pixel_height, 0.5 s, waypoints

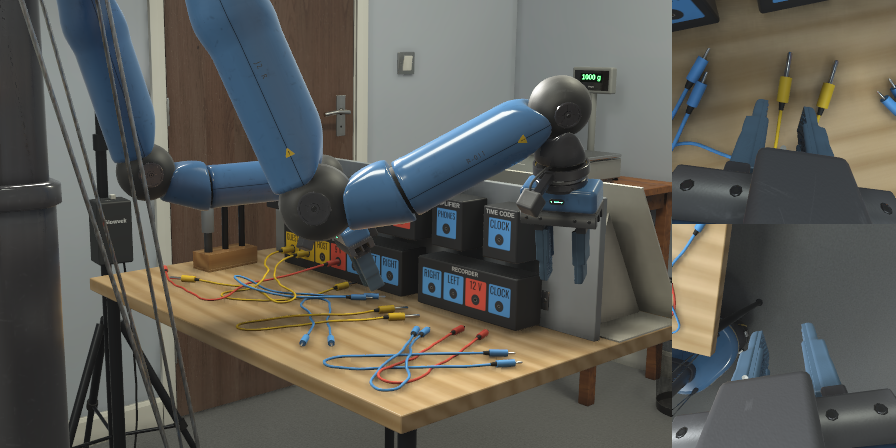R 298 288 1193, 12 97 23, 89 0 -45, 34. L 67 433 1706, 41 91 12, 29 0 -96, 31. Base. Camera 500, 0 19 98, 100 0 0

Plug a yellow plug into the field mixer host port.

R562269212500500500500 L382304016500499501500 B500500500
